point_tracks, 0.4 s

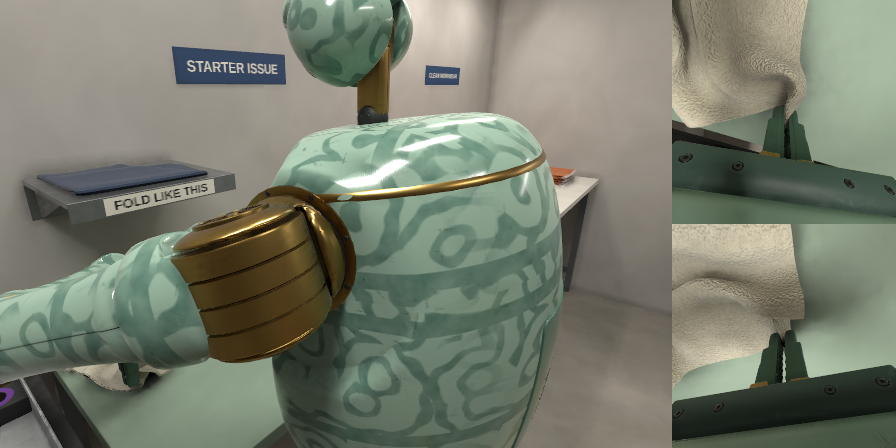R -297 237 928, 0 95 32, 54 -27 80, 5. L -389 292 748, 0 95 33, 83 18 -52, 3. Base. Camera 554, -1 -95 -32
0: (203.4, 277.6, 0.889)
1: (204.5, 326.2, 0.918)
2: (213.1, 321.0, 0.938)
10: (118.4, 322.1, 0.709)
11: (133.4, 379.1, 0.743)
12: (126.6, 374.5, 0.754)
base: (0.000, 0.000, 0.000)

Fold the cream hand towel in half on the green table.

0: (216.6, 265.5, 0.869)
1: (217.4, 315.8, 0.897)
2: (226.0, 310.3, 0.919)
10: (133.1, 309.8, 0.688)
11: (147.7, 368.8, 0.722)
12: (140.9, 364.9, 0.732)
